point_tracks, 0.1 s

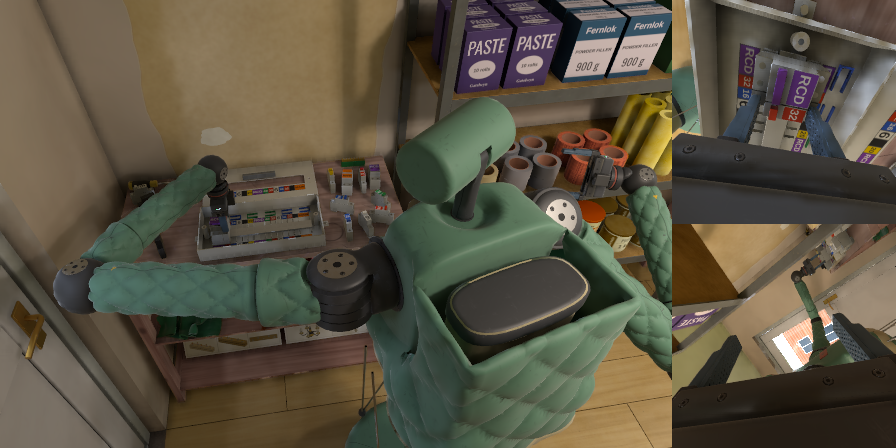R 632 -145 1349, -99 -12 7, -8 92 39, 110. L -354 -8 1536, 2 71 71, -15 -70 70, 55. Base. Camera 1139, -2 -71 -71
0: (604.3, 176.0, 1.340)
1: (566.4, 148.7, 1.324)
2: (554.2, 193.2, 1.375)
10: (217.1, 192.1, 1.451)
11: (224.5, 212.4, 1.562)
12: (224.2, 228.6, 1.510)
base: (0.000, 0.000, 0.000)

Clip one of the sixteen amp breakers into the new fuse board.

0: (604.4, 176.1, 1.340)
1: (566.4, 148.8, 1.324)
2: (554.3, 193.3, 1.375)
10: (216.1, 187.0, 1.438)
11: (223.8, 207.8, 1.549)
12: (223.2, 224.0, 1.497)
